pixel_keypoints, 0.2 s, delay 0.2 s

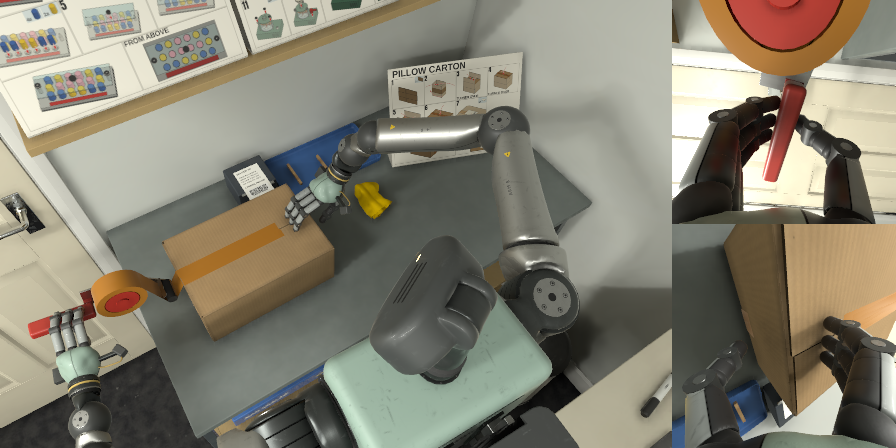R -70 -13 1361, -49 69 53, -71 5 -71, 87, tips 0 -54 145, 23 52 146, 0 51 146, -23 51 146. L -572 206 1140, -39 -78 49, -1 53 85, 17, tips 0 19 144, 23 -12 144, 0 -16 145, -23 -19 147. Camera 1258, 1 -56 -83

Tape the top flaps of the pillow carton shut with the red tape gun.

R494443504487492501459494510t500500500i500489501m500494500r500495501 L252715513245643506241638517t500478491i500507497m500511496r500516495
